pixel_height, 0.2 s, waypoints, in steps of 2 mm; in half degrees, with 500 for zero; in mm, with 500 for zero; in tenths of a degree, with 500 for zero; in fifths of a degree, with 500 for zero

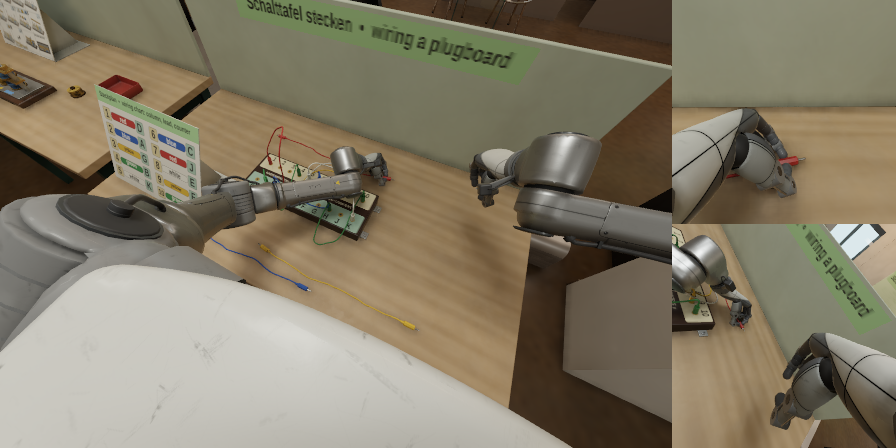R 334 471 369, 19 98 1, -6 0 100, 12, tips 16 31 122, 18 71 123, 7 47 80, -11 43 71. L 177 695 603, 56 82 -14, -23 0 -97, 0, tips 18 -38 122, 19 -62 123, 7 -47 75, -11 -44 66. Base. Head 27 59. Camera 1499, 0 86 51, 100 0 0

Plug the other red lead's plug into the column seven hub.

R477191514500499500499t500501501i500500500m499500500r500500500 L385178402500500500501t500495498i501504498m500500498r500499497 B500499500 E500500
